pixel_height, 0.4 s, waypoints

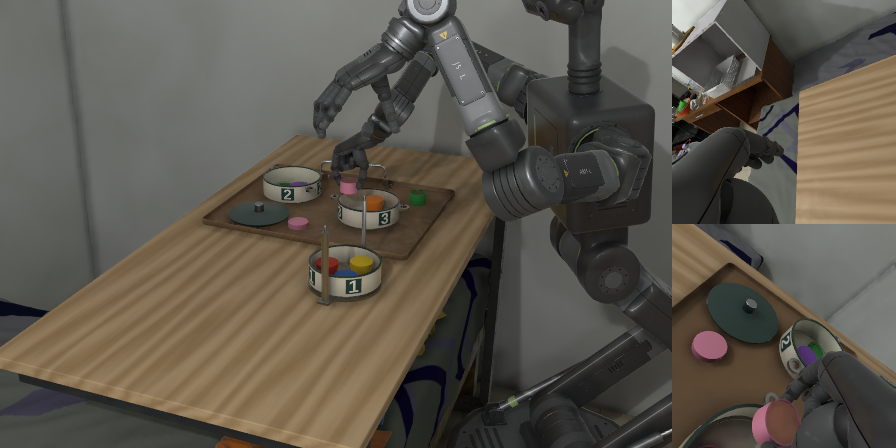R 36 740 1902, -1 100 0, -88 -1 47, 23, tips 15 21 124, 15 72 126, 7 45 63, -10 43 56, -22 41 51. L 38 408 1292, 0 100 0, 100 0 8, 96, tips 15 12 123, 21 -106 124, 4 -106 125, -13 -107 122, -28 -104 102. Base. Camera 832, 0 41 91, 100 -1 0

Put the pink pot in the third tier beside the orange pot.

R362193083500498498485t501515497i502484497m500500501r500500500l501499500 L357126424 B500500500
